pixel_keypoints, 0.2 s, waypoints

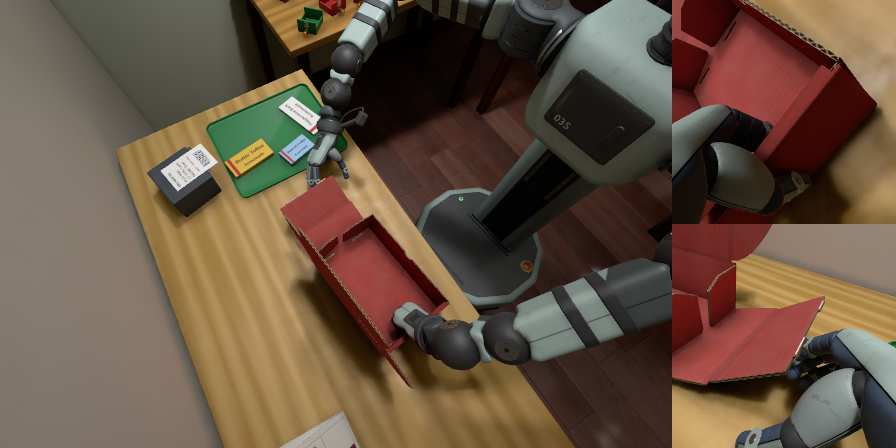R -6 -101 824, 38 79 49, -81 54 -24, 60, tips 13 3 105, 17 75 105, 4 76 106, -10 76 102. L 159 217 701, 13 59 80, 57 61 -55, 4, tips 13 -31 103, 19 -47 103, 4 -48 102, -10 -47 101. Base. Camera 759, -3 -39 -92

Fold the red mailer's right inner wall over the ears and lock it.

R475371500510423501481451498t500500500i500500499m500500500r500500500 L579624513579663513573653508t505465479i498516493m500507498r500503499 B500500500
